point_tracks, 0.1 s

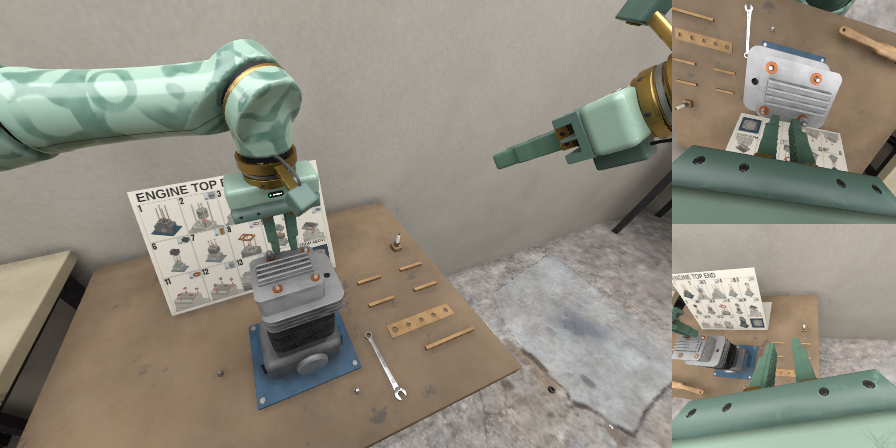R 236 -91 335, -40 13 91, 82 -39 41, 22. L -81 29 388, 0 75 66, -93 24 -27, 15. Base. Head 0 41. Camera 567, 0 -75 -66
0: (648.9, 104.9, 0.226)
1: (502.5, 159.1, 0.326)
2: (519.3, 150.4, 0.344)
10: (269.5, 173.6, 0.309)
11: (271.5, 244.8, 0.383)
12: (294.1, 239.0, 0.393)
base: (0.000, 0.000, 0.000)
head: (0.001, 0.722)

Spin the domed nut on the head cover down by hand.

0: (646.8, 105.1, 0.227)
1: (501.6, 159.1, 0.328)
2: (518.3, 150.4, 0.345)
10: (265.5, 171.9, 0.313)
11: (268.3, 242.9, 0.387)
12: (290.7, 237.1, 0.396)
